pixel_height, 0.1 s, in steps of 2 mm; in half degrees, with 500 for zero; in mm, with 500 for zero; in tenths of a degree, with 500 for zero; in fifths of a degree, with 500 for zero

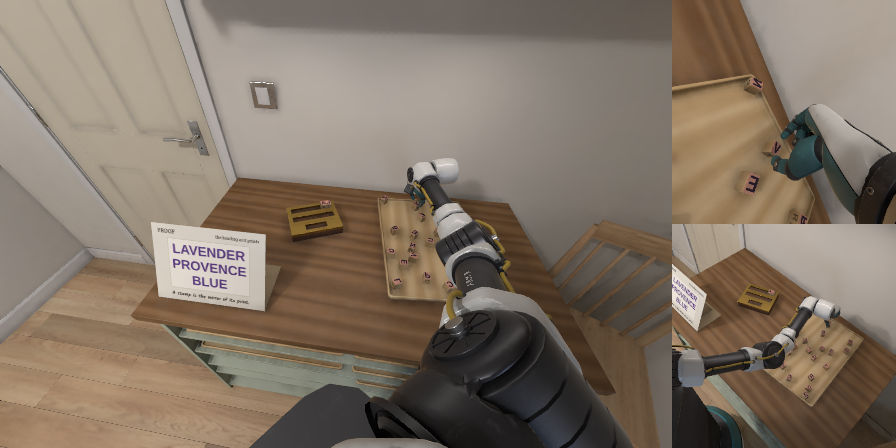R 310 571 728, 24 97 9, -36 0 93, 18, tips 15 24 124, 15 70 125, 6 44 74, -10 40 66, -21 39 60. Base. Head -40 42. Camera 1470, 1 69 72, 100 -1 0

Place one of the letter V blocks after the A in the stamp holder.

R415202443500500500498t501502500i500497500m500500500r500500500l501500499 B500500500 E501500
